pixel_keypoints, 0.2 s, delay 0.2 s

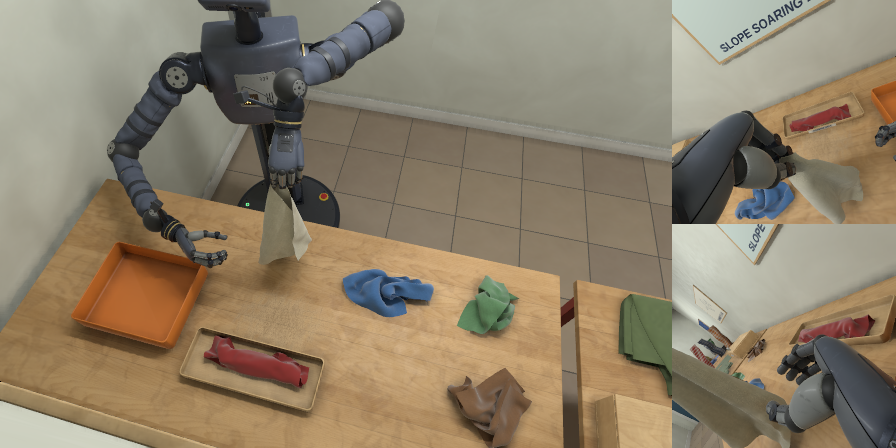R -325 61 1211, 99 -3 16, 11 84 -53, 36, tips 15 22 124, 21 73 125, 4 72 126, -13 73 122, -28 75 109. L -137 -100 998, -13 53 84, 0 -84 54, 0, tips 15 -41 125, 23 -52 126, 4 -47 125, -12 -47 122, -27 -49 109. Base. Camera 1219, -1 -53 -85

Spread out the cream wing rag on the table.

R343533500386516502386545498t500500500i500501501m500500500r500499500l499499501 L441381497444426500439438497t502483494i498512496m501504498r500499500l500500500
